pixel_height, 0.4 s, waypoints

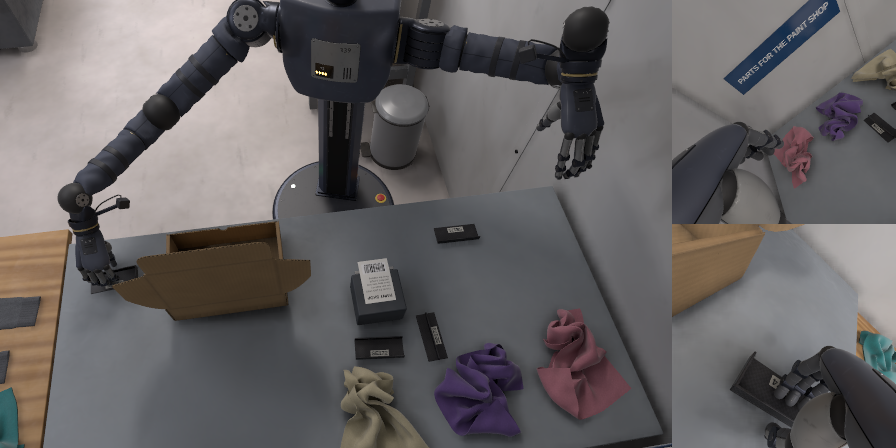R -554 1178 520, 0 100 0, 23 0 -97, 26, tips 15 26 124, 21 67 125, 4 67 125, -12 68 122, -27 70 109. L 442 744 597, 0 100 0, -14 0 99, 96, tips 15 12 123, 21 -106 124, 4 -106 125, -13 -107 122, -28 -104 102. Base. Camera 1196, 2 87 49, 100 -3 0

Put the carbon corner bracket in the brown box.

R112269018501501500490t500504500i500494500m500495500r500494500l500495500 L551148452500500500500 B500500500
